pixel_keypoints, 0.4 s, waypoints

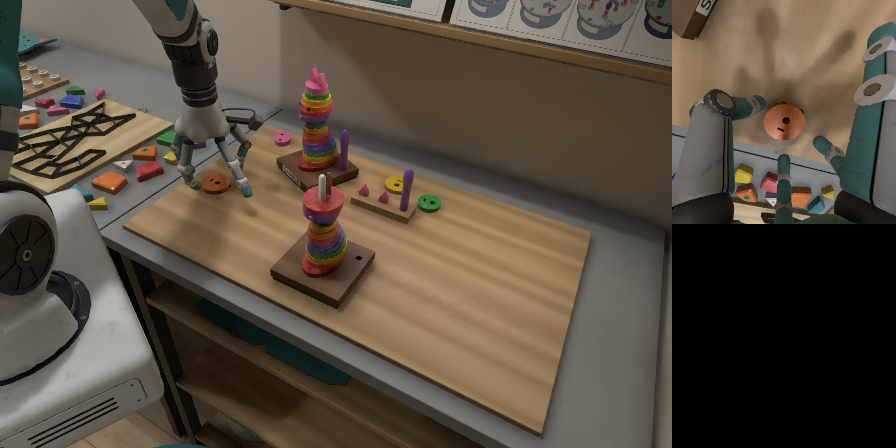R -240 -104 918, -2 76 65, -91 26 -33, 79, tips 0 -48 147, 112 -36 130, 28 38 146, -28 38 147, -113 -37 129. Base. Camera 570, 3 -76 -65

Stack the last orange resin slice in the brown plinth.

R370348513400423508357436515t500509500i500500500m495493500r505492500l501500501 B500500500
